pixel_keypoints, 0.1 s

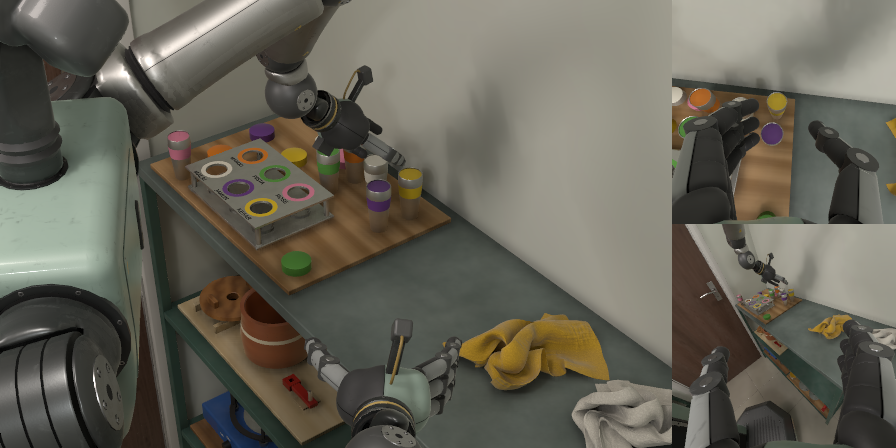R 50 144 1185, 4 -30 95, 99 13 0, 126, tips 0 -75 145, 23 74 147, 0 74 147, -23 74 147. L 73 -122 1791, 60 30 74, 60 44 -67, 57, tips 0 38 145, 23 -37 147, 0 -37 147, -23 -37 147. Base. Camera 1122, -2 -81 -58

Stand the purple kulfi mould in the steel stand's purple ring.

R546775500 L500345500560401499528372501t500500500i500500500m500500500r500500500 B500500500
